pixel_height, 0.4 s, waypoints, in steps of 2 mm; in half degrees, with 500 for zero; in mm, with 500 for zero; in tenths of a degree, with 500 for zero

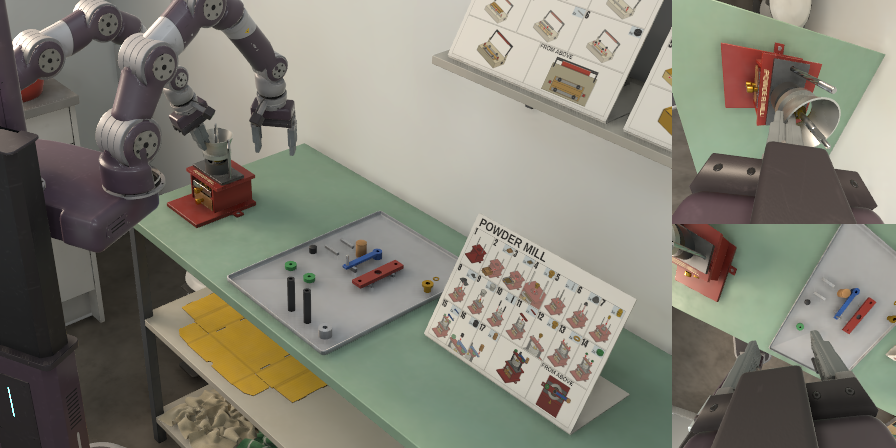R -141 1132 2199, 2 99 13, 98 0 -18, 73. L -343 1242 2432, 27 94 22, 73 -35 59, 4. Base. Camera 2276, 0 52 85, 100 0 0

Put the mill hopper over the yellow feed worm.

R274146572 L203146512500500500496 B500500500
